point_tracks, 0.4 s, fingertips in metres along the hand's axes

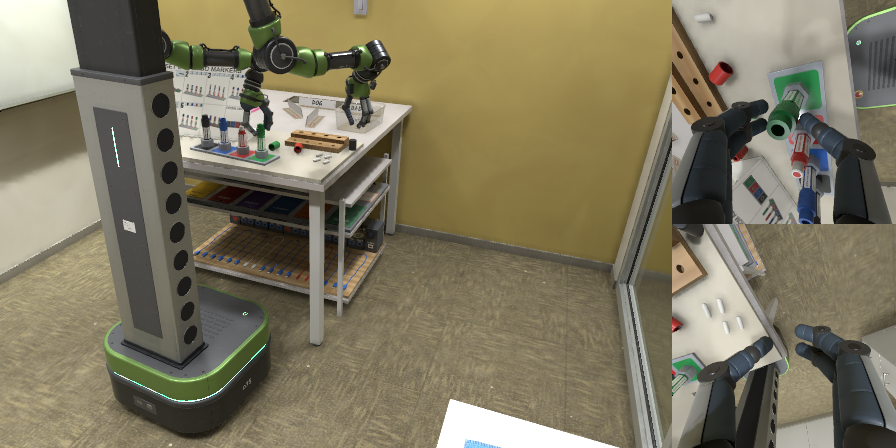R 70 -347 1804, -2 90 45, 75 31 -59, 24, tips 0 -21 145, 12 20 147, -12 20 147. L -271 -340 1900, 17 79 59, -71 51 -48, 34, tips 0 26 145, 12 -25 147, -12 -25 147. Base. Camera 1437, 2 -89 -45
0: (356.7, 85.2, 1.751)
1: (350.6, 119.6, 1.817)
2: (360.5, 122.1, 1.792)
3 thumb: (0.000, -0.021, 0.145)
4 index: (0.012, 0.020, 0.147)
5 middle: (-0.012, 0.020, 0.147)
10: (250.5, 96.6, 1.829)
11: (253.2, 131.1, 1.887)
12: (265.0, 124.7, 1.913)
13 thumb: (0.000, 0.026, 0.145)
14 index: (0.012, -0.025, 0.147)
15 middle: (-0.012, -0.025, 0.147)
base: (0.000, 0.000, 0.000)

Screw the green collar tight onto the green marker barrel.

0: (356.7, 85.2, 1.751)
1: (350.7, 119.7, 1.817)
2: (360.5, 122.2, 1.792)
4 index: (0.012, 0.020, 0.146)
10: (258.5, 97.5, 1.820)
11: (260.0, 132.0, 1.879)
12: (259.2, 124.2, 1.918)
